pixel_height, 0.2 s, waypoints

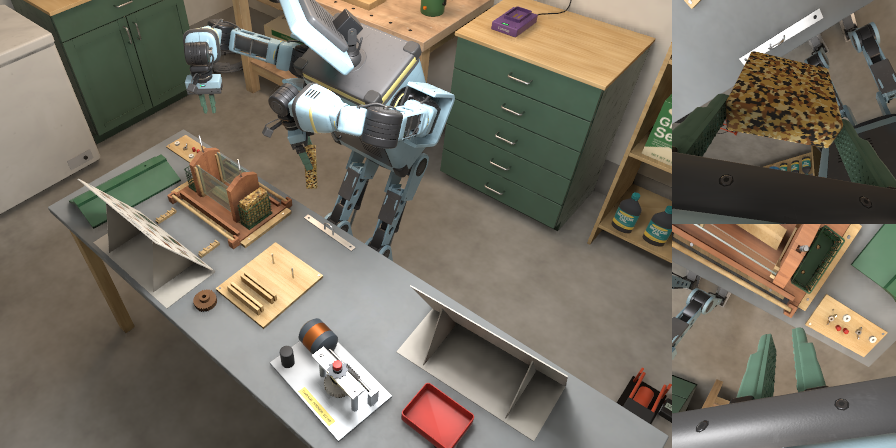R -461 1123 1650, 0 100 0, -100 0 -2, 17. L -114 1117 1385, 26 96 0, -3 0 100, 98. Base. Camera 1440, -2 72 70, 100 3 0

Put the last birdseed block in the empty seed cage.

R209108317 L288130363501529500489 B500500500
